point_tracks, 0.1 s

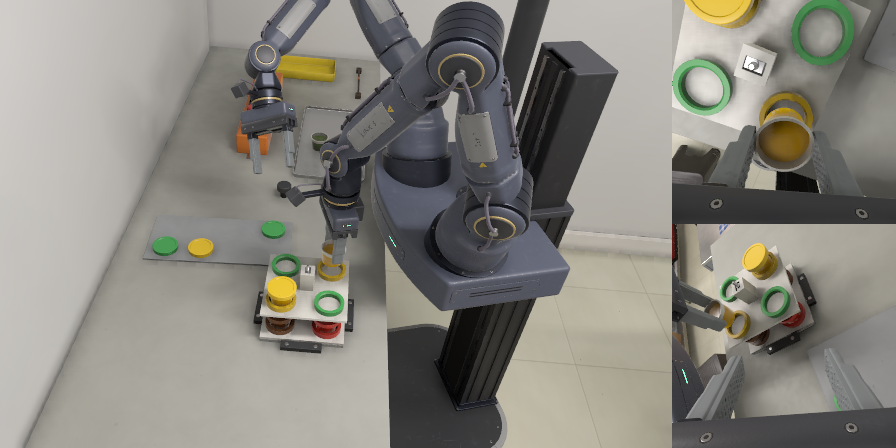R -130 -123 1282, 11 99 -8, -89 14 43, 68. L -4 47 1204, -9 76 65, -24 -65 72, 47. Base. Camera 962, 8 -76 -65
0: (266.4, 107.7, 1.291)
1: (290.5, 160.1, 1.263)
2: (254.8, 167.6, 1.301)
10: (338.7, 199.3, 1.126)
11: (329.0, 235.9, 1.228)
12: (337.2, 259.0, 1.180)
base: (0.000, 0.000, 0.000)

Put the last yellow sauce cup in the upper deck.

0: (267.8, 103.9, 1.286)
1: (290.1, 158.9, 1.267)
2: (257.1, 163.5, 1.314)
10: (338.6, 199.0, 1.126)
11: (329.0, 236.0, 1.227)
12: (336.9, 258.4, 1.180)
